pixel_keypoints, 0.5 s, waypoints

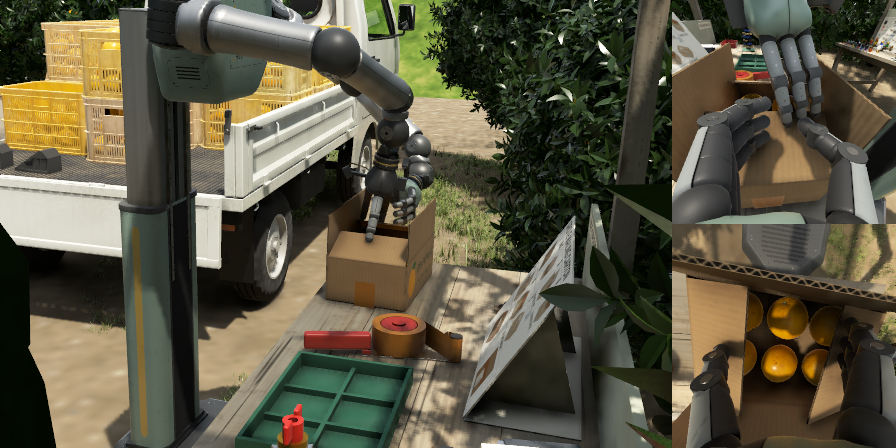R 85 3 1880, -20 92 33, 9 -32 94, 126, tips 0 -74 145, 23 73 147, 0 73 147, -23 73 147. L 131 -32 1969, -43 43 -79, -90 -15 41, 32, tips 0 25 144, 23 -23 146, 0 -24 147, -23 -24 147. Base. Camera 683, 3 -96 -28

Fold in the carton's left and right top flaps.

R546450509533534506536506507t500503501i500500500m500500500r500499500 L588426522565459524587464525t500500500i500500500m500500500r500500499 B500500500
